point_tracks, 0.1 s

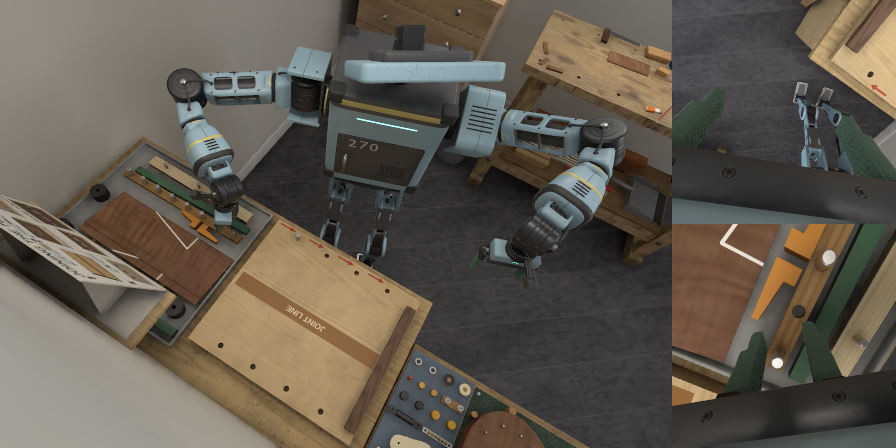R -375 -7 1296, -35 43 83, -12 -90 41, 36. L 418 120 1054, -9 47 88, -98 -20 1, 110. Base. Camera 1267, 9 -47 -88
0: (222.8, 203.2, 1.195)
1: (218.5, 228.6, 1.284)
2: (218.6, 213.0, 1.307)
10: (516.9, 250.1, 0.948)
11: (470.3, 263.9, 1.055)
12: (519.2, 274.0, 1.053)
base: (0.000, 0.000, 0.000)

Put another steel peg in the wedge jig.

0: (206.6, 197.6, 1.203)
1: (200.1, 221.3, 1.292)
2: (203.8, 206.0, 1.316)
10: (517.0, 250.2, 0.948)
11: (470.4, 264.0, 1.055)
12: (519.3, 274.0, 1.053)
